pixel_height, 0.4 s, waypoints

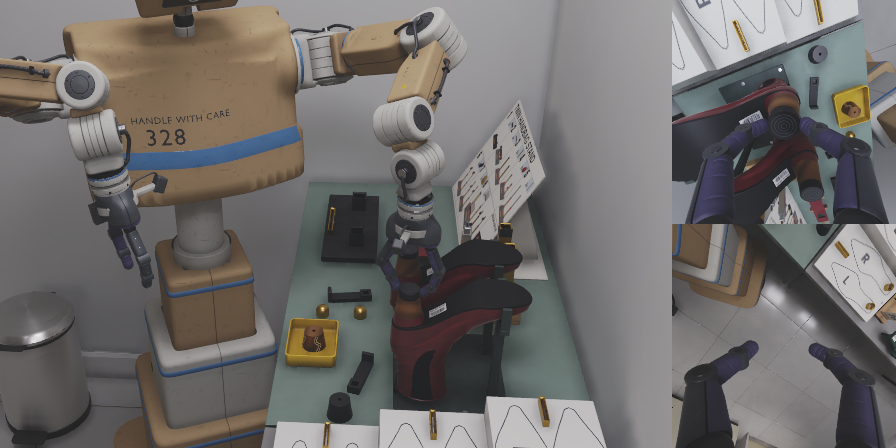R -312 765 1135, 15 99 -2, 57 -10 -82, 57, tips 0 -37 146, 0 36 147. L 132 850 1215, 0 100 0, -94 0 35, 32, tips 0 25 146, 0 -24 146. Base. Camera 1106, 0 51 86, 100 -1 0

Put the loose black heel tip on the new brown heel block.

R135269341500500500499t500500500i500500500 L409285255500474500509t500504500i500495500 B500500500
